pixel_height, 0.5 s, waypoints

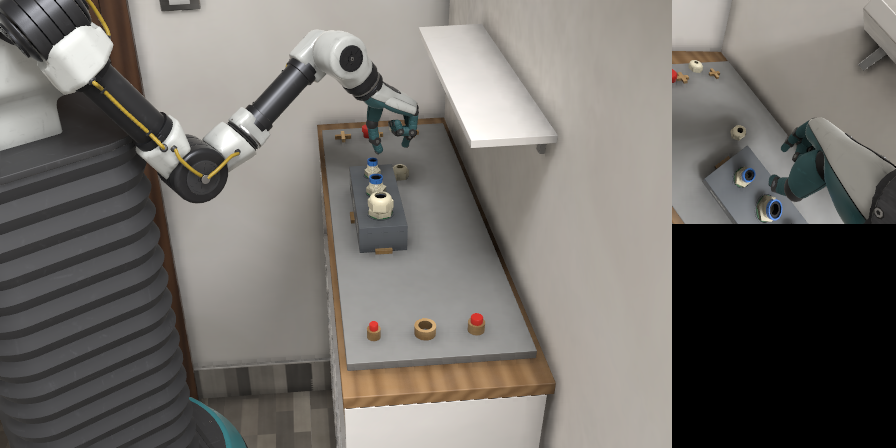R 82 656 1293, 0 100 0, 92 0 39, 24, tips 15 20 125, 16 74 126, 6 43 74, -10 40 66, -21 39 60. Base. Camera 796, -2 54 84, 100 3 0

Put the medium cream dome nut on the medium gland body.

R399149077501476499501t500499500i500500500m500500500r500500500l500500500 B500500500
